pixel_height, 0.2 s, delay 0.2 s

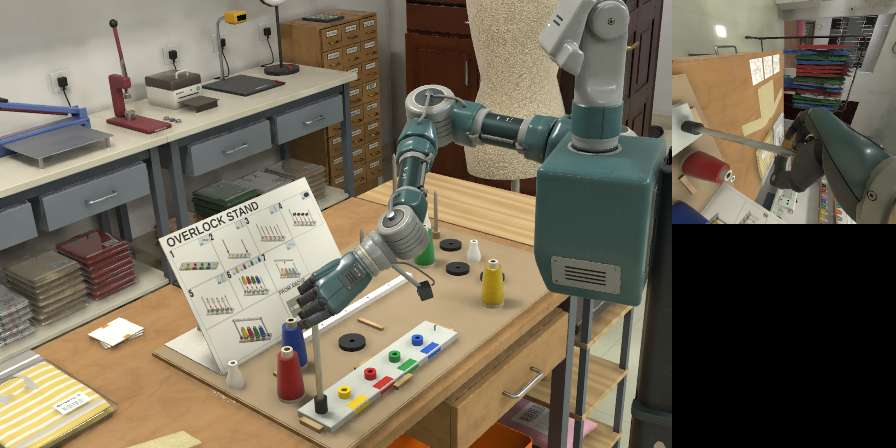R -90 712 1229, -68 65 35, -46 0 -89, 18, tips 17 24 107, 17 70 108, 6 44 76, -10 40 63, -21 38 58. Base. Camera 941, -2 40 92, 100 6 0

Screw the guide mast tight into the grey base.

R320300267496510491499t500500500i500500500m500500500r500500503l501500501 B500500500
